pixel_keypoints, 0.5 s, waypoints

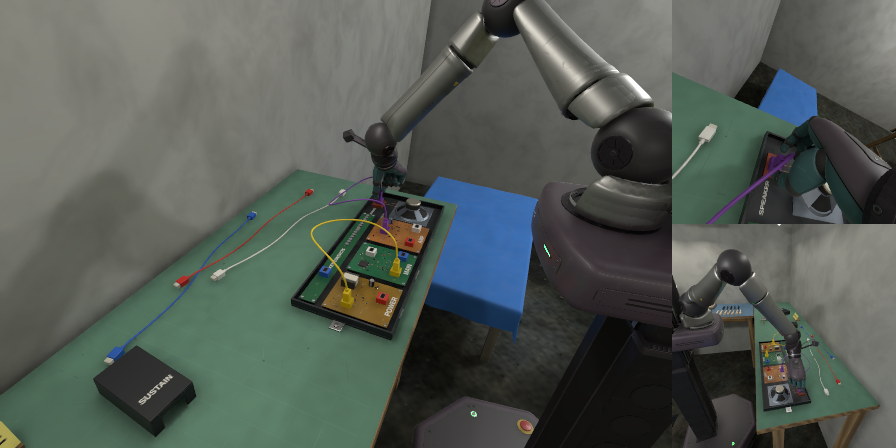R 127 -92 1113, -14 78 61, 56 -45 70, 17, tips 14 25 124, 15 69 126, 7 44 68, -10 41 61, -21 39 55. Base. Camera 557, 4 -85 -53

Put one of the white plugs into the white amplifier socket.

R554392495543450498547445493t500500500i500499500m500500505r500500504l500501503 B500500500
